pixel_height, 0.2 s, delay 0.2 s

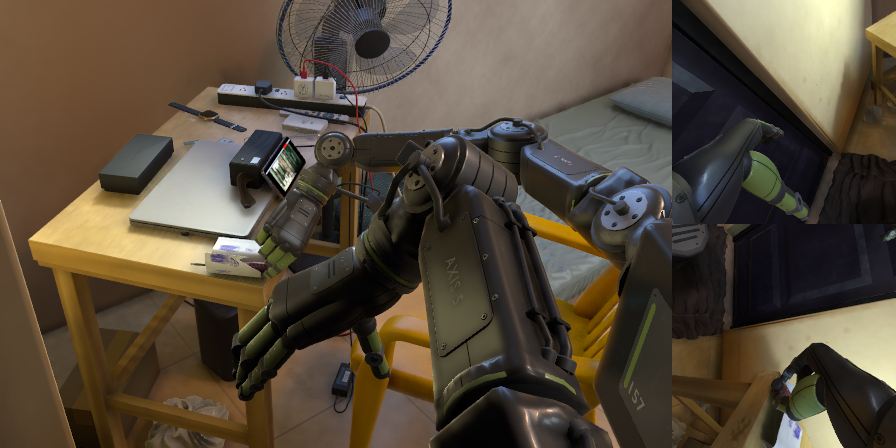R -99 702 913, -54 84 7, -15 -1 -99, 7, tips 14 30 125, 15 60 125, 6 45 63, -10 43 56, -22 42 51. L -10 446 433, 0 100 0, 100 0 2, 96, tips 15 12 123, 21 -106 124, 4 -106 125, -13 -107 122, -28 -104 102. Camera 721, 1 56 83, 100 -2 0

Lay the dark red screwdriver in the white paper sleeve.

R270269013500500500493t502517495i502484494m500500500r500500500l500500500 L315367275500500500500
